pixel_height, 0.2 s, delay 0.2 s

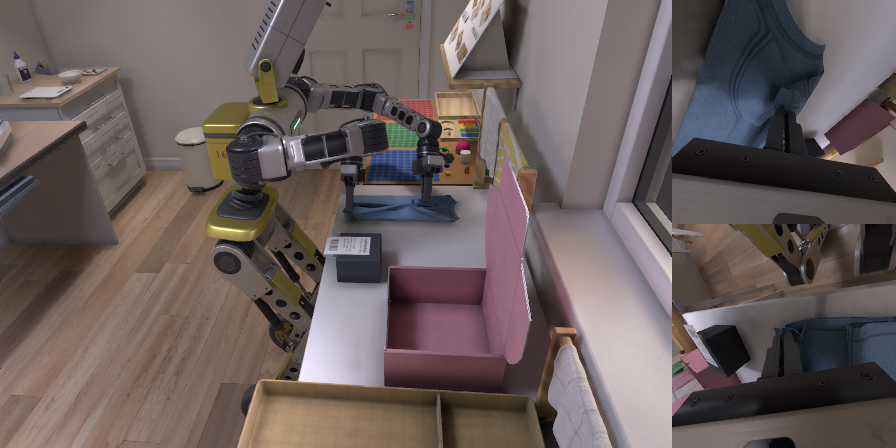R -7 767 1255, -9 82 -57, 10 58 81, 3. L 224 756 1265, -10 81 -58, 30 -53 -79, 4. Base. Camera 810, -3 55 83, 100 6 0

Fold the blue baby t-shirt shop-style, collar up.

R349208033498500500497 L425200037493495505502 B500500500
